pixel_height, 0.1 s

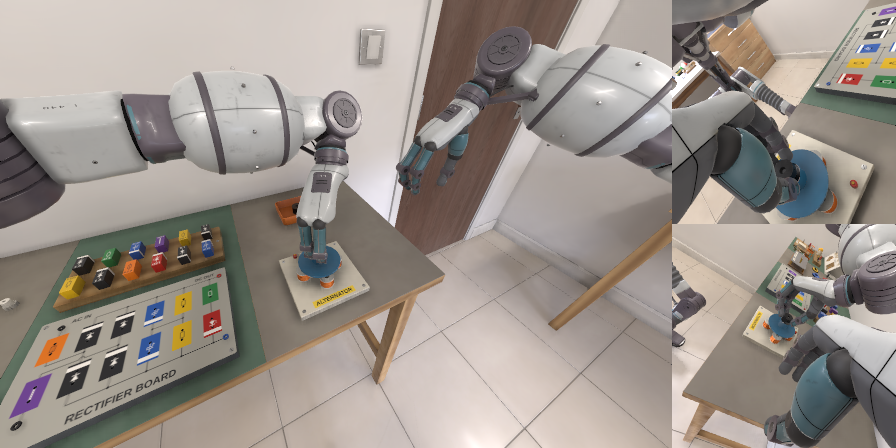R 214 251 467, 0 100 0, -93 0 -37, 60, tips 21 18 153, 30 98 155, 5 99 154. L -39 336 344, 0 100 0, 12 0 99, 23, tips 22 -35 153, 30 -78 154, 6 -77 153. Base. Head -20 39. Camera 432, 0 63 78, 100 0 0

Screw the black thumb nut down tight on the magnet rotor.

R427181181500500500499t500500500i500500500m500500500 L318245096501490500501t500501500i500499500m500499500 B500500500
